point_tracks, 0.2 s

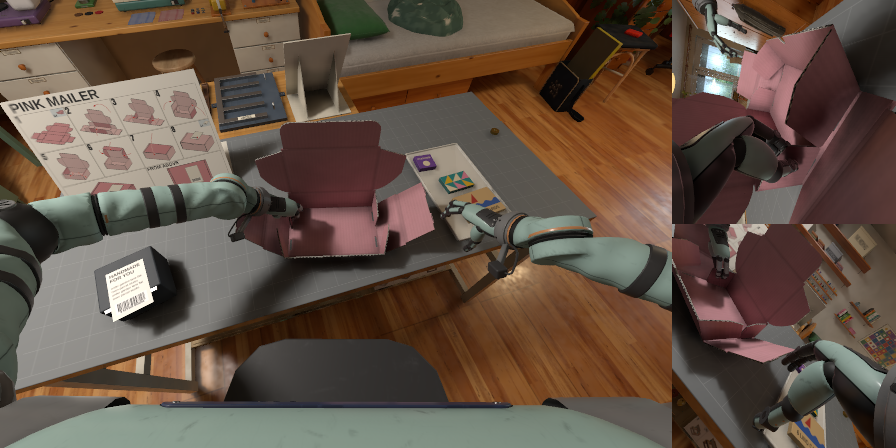R 261 15 589, -9 38 92, -42 -85 31, 71, tips 13 -2 105, 18 81 105, 3 81 106. L -120 -25 711, -1 13 99, -100 7 -2, 0, tips 13 -33 104, 19 -44 104, 4 -44 104. Base. Head 0 55. Camera 627, 0 -55 -84
0: (489.3, 205.6, 0.478)
1: (467.5, 248.2, 0.575)
2: (444.2, 212.3, 0.603)
3: (0.013, -0.002, 0.105)
4: (0.018, 0.081, 0.105)
5: (0.003, 0.081, 0.106)
10: (280.6, 204.4, 0.592)
11: (285.4, 213.7, 0.711)
12: (293.1, 213.2, 0.711)
13: (0.013, -0.033, 0.104)
14: (0.019, -0.044, 0.104)
15: (0.004, -0.044, 0.104)
base: (0.000, 0.000, 0.000)
head: (0.002, 0.959)

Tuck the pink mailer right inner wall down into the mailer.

0: (486.0, 215.2, 0.501)
1: (465.4, 254.5, 0.597)
2: (443.6, 219.4, 0.626)
3: (0.012, -0.002, 0.104)
4: (0.018, 0.080, 0.105)
10: (280.8, 204.7, 0.595)
11: (285.5, 214.2, 0.713)
12: (293.1, 213.7, 0.714)
13: (0.016, -0.050, 0.097)
14: (0.017, -0.035, 0.100)
15: (0.004, -0.038, 0.101)
